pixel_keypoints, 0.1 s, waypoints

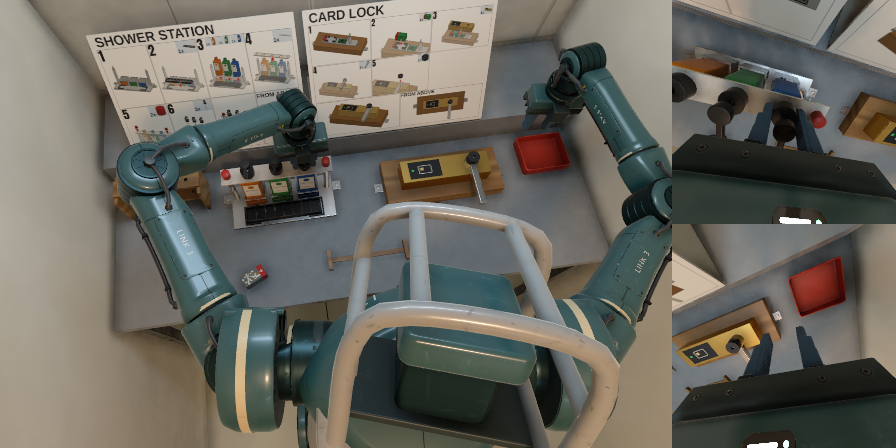R 455 -227 1041, 0 34 94, 100 -1 0, 34. L -74 -142 1052, 1 34 94, 98 -18 6, 31. Base. Camera 1089, 0 -35 -94

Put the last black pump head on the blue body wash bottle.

R722302500 L463367503474410499460403506 B500500500
